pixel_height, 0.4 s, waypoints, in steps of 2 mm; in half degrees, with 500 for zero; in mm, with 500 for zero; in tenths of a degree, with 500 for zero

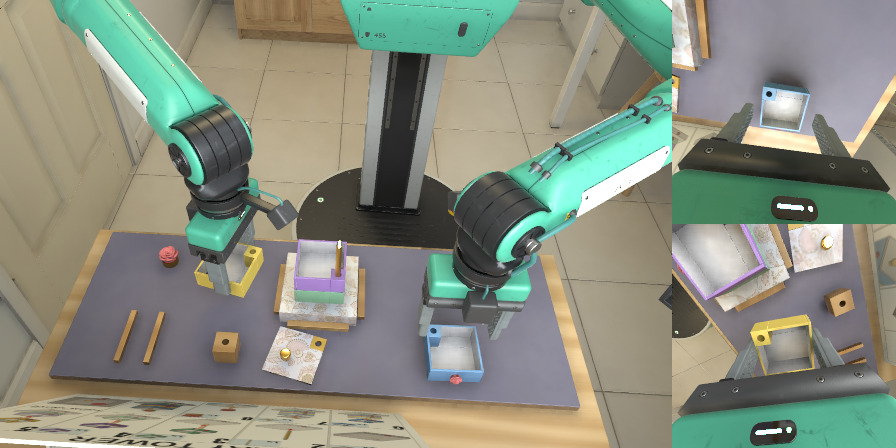R -124 585 458, 2 100 -2, -31 -2 -95, 69. L 176 593 369, 0 100 0, 100 0 -4, 82. Base. Camera 1432, 2 74 68, 100 -3 0

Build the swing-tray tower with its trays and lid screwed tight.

R272231452497566494499 L458326419 B500500500
